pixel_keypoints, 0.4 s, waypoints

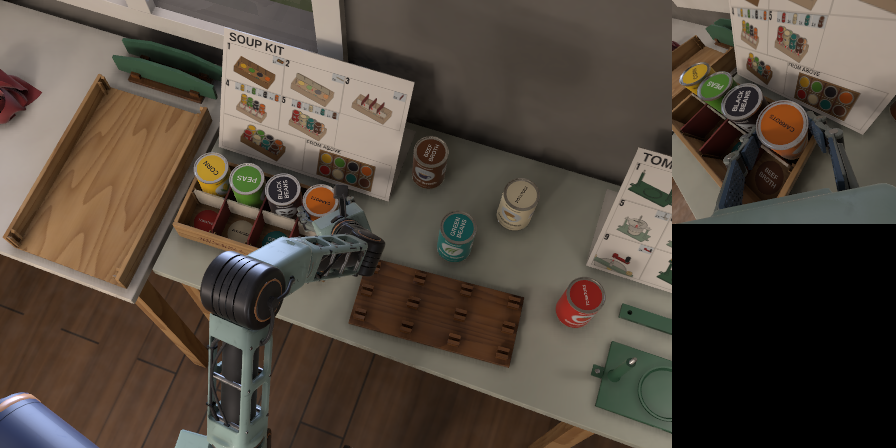R -29 -38 1623, -27 -32 91, 90 -42 12, 73. Camera 1575, -6 -40 -92

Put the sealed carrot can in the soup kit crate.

R501498500460488499510455501
